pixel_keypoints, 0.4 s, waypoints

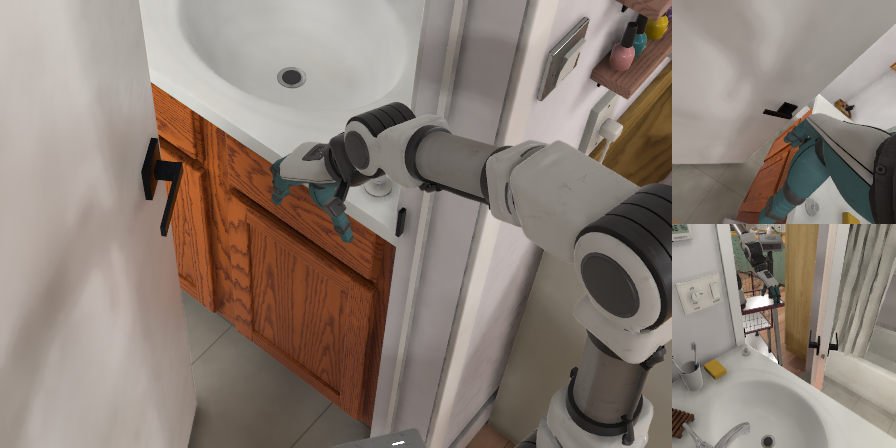R -31 -14 1466, 6 60 80, -78 -47 42, 96, tips 15 -10 123, 21 103 125, 4 105 125, -13 105 122. Camera 2263, 3 -59 -81

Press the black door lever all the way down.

R382395565436484572357470552t500500500i500501500m500500500r500500500
